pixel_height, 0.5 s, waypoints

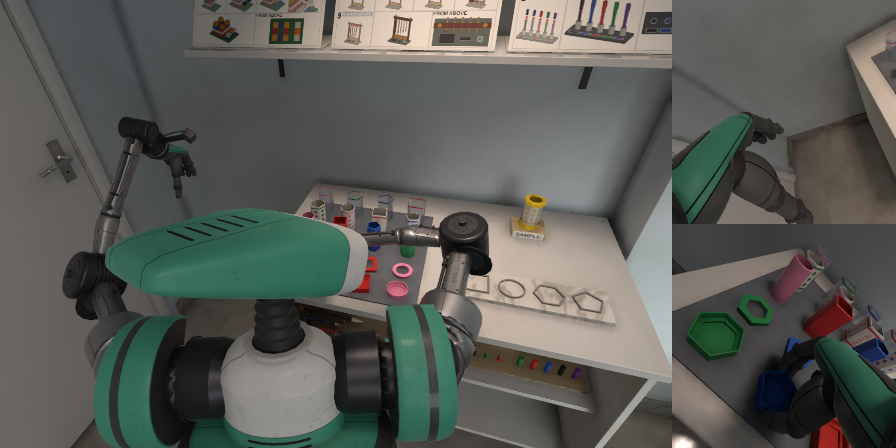R -74 757 795, 0 100 -1, 11 1 99, 51, tips 15 13 124, 24 79 126, 6 79 125, -10 40 66, -21 39 59. L -440 498 901, 0 100 0, 1 0 -100, 96, tips 15 12 123, 21 -106 124, 4 -106 125, -13 -107 122, -28 -104 102. Base. Camera 784, -3 59 81, 100 5 0

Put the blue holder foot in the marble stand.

R325267049500499500483t501515498i499493499m500492498r500500495l501501496 L184182286500500500500 B501500500
